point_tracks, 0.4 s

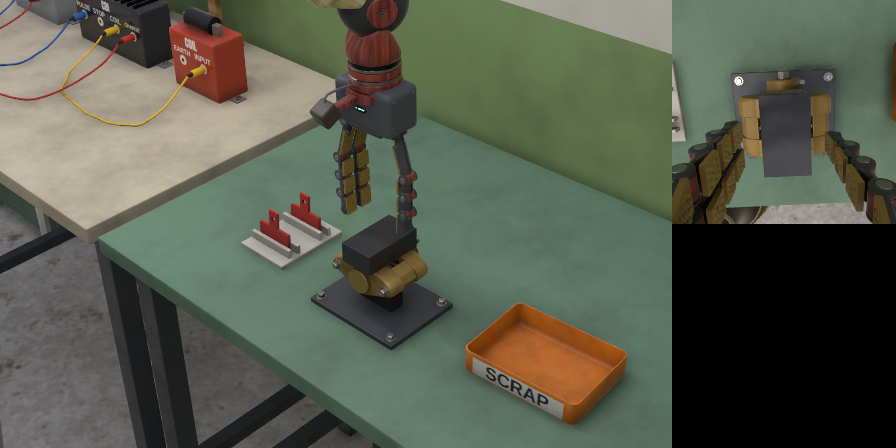R 55 -22 1365, 5 83 56, 70 37 -62, 72. Camera 1752, -4 -83 -56
0: (375.7, 122.4, 1.298)
1: (353.0, 193.1, 1.393)
2: (405.4, 219.4, 1.336)

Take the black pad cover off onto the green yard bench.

0: (374.9, 129.0, 1.299)
1: (352.2, 199.2, 1.394)
2: (404.4, 225.7, 1.338)
